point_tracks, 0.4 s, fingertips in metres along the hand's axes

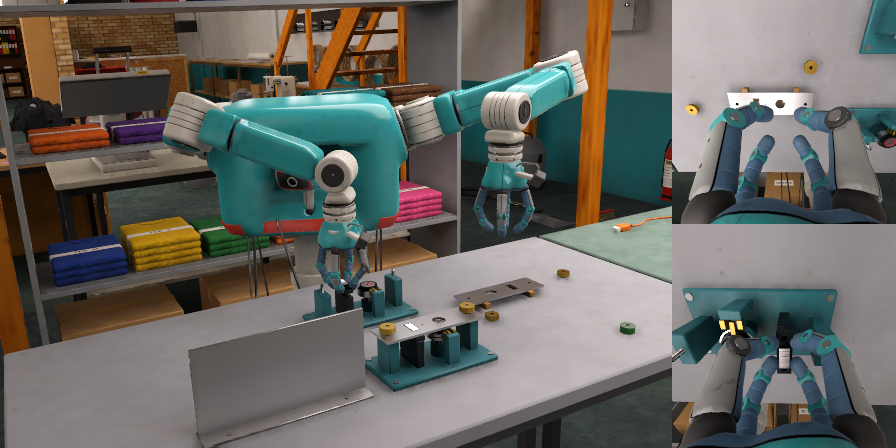R 14 111 1228, 6 96 28, -95 -3 32, 20, tips 0 -16 123, 18 0 123, 0 18 122, -16 0 123. L 312 4 1226, 5 96 29, -32 29 -90, 33, tips 0 23 123, 23 0 123, 0 -24 123, -23 0 123. Camera 522, -5 -96 -28
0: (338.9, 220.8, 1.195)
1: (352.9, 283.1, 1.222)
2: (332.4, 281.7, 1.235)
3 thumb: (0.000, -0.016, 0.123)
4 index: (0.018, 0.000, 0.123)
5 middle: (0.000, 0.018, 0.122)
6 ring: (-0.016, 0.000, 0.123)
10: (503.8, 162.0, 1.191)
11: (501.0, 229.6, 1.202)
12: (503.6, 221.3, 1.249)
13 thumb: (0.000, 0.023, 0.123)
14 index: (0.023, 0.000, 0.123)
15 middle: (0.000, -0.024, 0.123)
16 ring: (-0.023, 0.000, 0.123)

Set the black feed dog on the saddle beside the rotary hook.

0: (339.6, 223.4, 1.197)
1: (349.2, 285.4, 1.226)
2: (336.4, 284.4, 1.234)
3 thumb: (0.000, -0.004, 0.118)
4 index: (0.001, -0.001, 0.114)
5 middle: (0.002, 0.003, 0.114)
6 ring: (-0.002, -0.001, 0.116)
10: (503.8, 162.0, 1.191)
11: (500.9, 229.6, 1.201)
12: (503.6, 221.2, 1.249)
14 index: (0.024, 0.000, 0.123)
